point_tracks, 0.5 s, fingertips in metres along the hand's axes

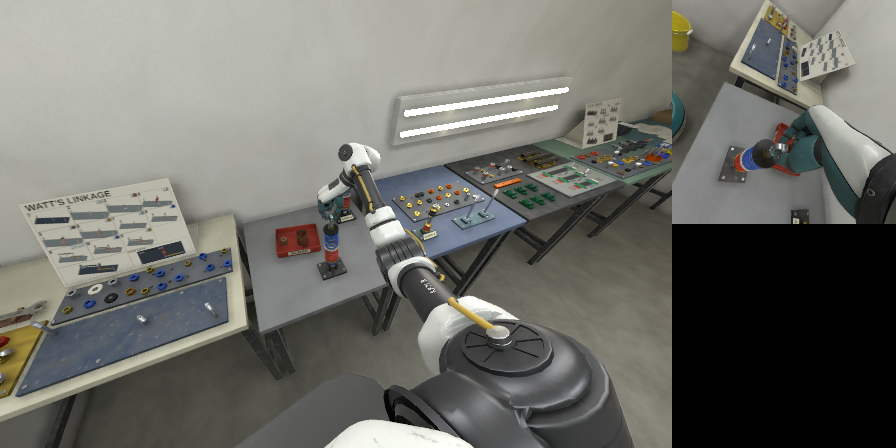R -18 -25 762, 1 73 68, -99 7 -7, 3, tips 15 34 125, 15 61 126, 6 44 74, -10 40 66, -21 39 59. Base. Head -32 43. Camera 806, 0 -73 -69
0: (329.0, 185.8, 0.680)
1: (333.2, 215.4, 0.763)
2: (326.4, 215.8, 0.761)
3 thumb: (0.015, 0.034, 0.125)
4 index: (0.015, 0.061, 0.126)
5 middle: (0.006, 0.044, 0.074)
6 ring: (-0.010, 0.040, 0.066)
7 little: (-0.021, 0.039, 0.059)
base: (0.000, 0.000, 0.000)
head: (-0.560, 0.749)

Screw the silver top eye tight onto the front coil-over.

0: (328.8, 186.0, 0.679)
1: (331.3, 217.4, 0.755)
2: (328.0, 214.3, 0.767)
3 thumb: (0.016, 0.047, 0.121)
4 index: (0.017, 0.050, 0.122)
5 middle: (0.006, 0.044, 0.071)
6 ring: (-0.010, 0.040, 0.063)
7 little: (-0.021, 0.039, 0.056)
head: (-0.558, 0.749)
